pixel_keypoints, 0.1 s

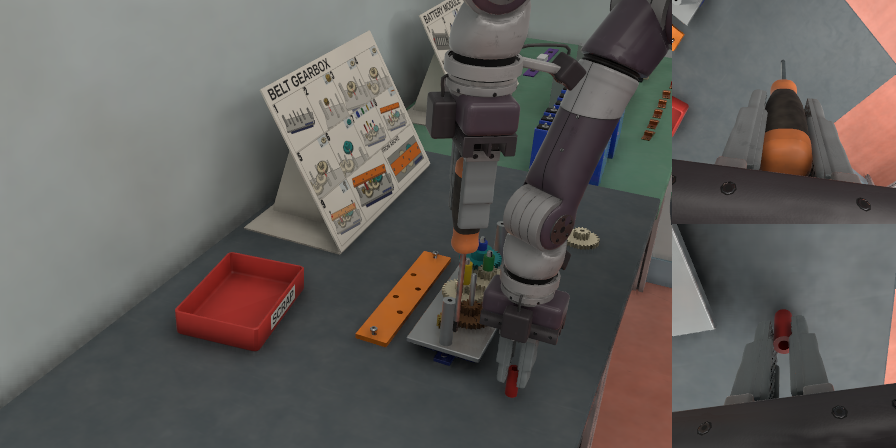R 228 189 1041, -3 88 47, 90 23 -38, 15. L 131 -17 800, -1 88 47, 10 47 -88, 30. Base. Camera 1541, 2 -88 -47

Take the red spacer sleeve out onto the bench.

R689602500657710503695728497 L643298500636487505626459495 B500500500
